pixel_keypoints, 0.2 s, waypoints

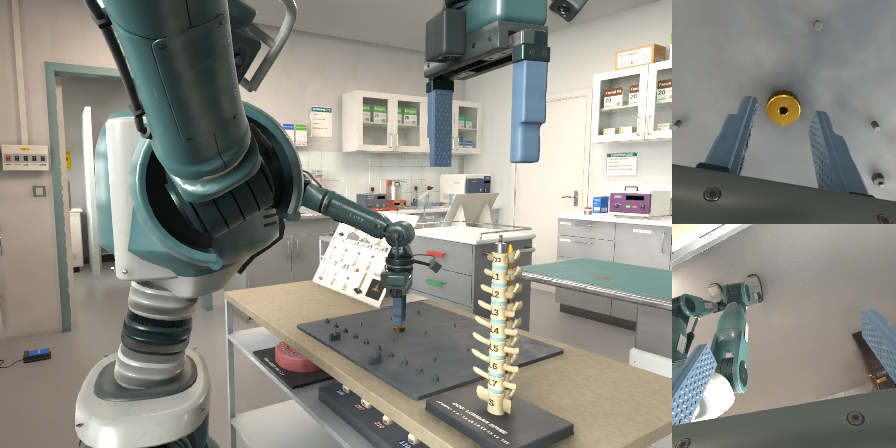R 125 -64 414, 1 100 10, 32 9 -94, 110. L 155 232 1141, 1 99 10, -29 10 -95, 41. Base. Camera 1233, -1 -100 -10

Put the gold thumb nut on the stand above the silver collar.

R642181500 L562576501560652504564642498 B500500500
